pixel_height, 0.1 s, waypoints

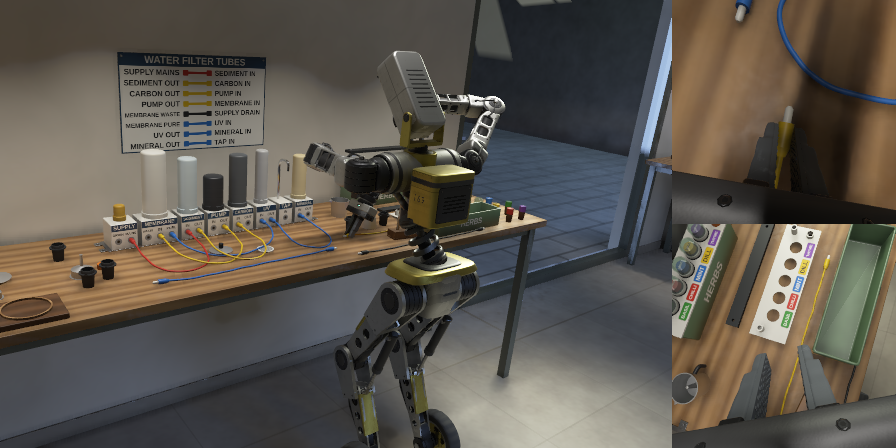R 336 403 2222, 20 87 45, 91 0 -41, 27. L 100 705 2046, -40 87 -30, -60 0 80, 13. Base. Camera 727, 2 31 95, 100 -7 0

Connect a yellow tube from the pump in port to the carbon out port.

R415148321 L345221069500500500487 B500500500
